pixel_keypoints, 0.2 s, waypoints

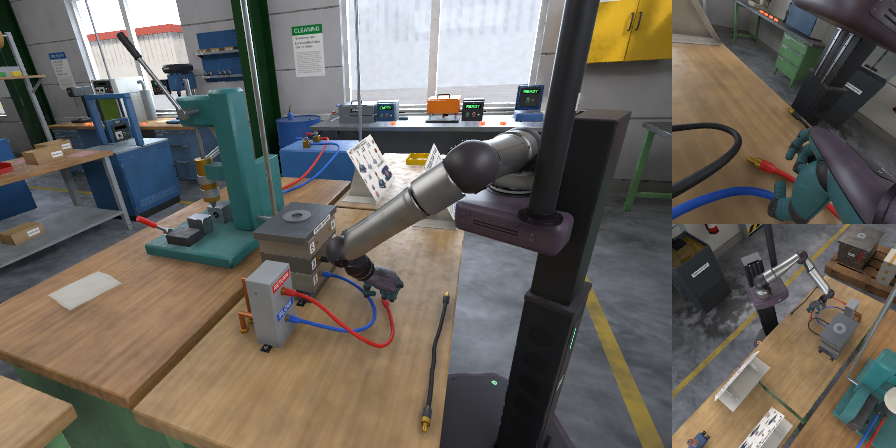R 130 204 999, 3 77 64, 99 -9 7, 19, tips 17 23 107, 17 70 107, 7 44 74, -10 41 66, -21 39 59. Base. Camera 664, -6 -91 -42

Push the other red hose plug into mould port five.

R549570511539613511555611510t500500500i500500500m500500500r500500500l500500500 B500500500
